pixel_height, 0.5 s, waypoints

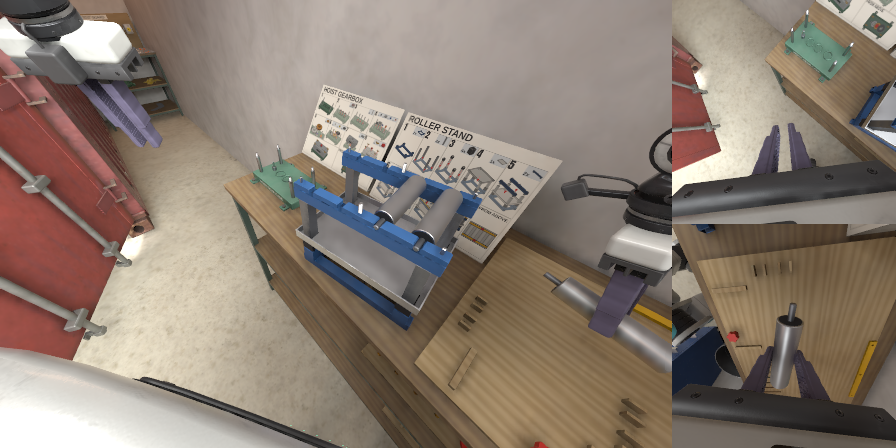R 422 347 140, 17 94 -30, 87 0 49, 39. L -349 182 403, -7 95 29, 100 6 4, 16. Base. Head 15 45. Camera 528, 0 71 70, 100 0 0

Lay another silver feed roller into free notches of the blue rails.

R610317182500500500490 L146137346499500500500 B500500581
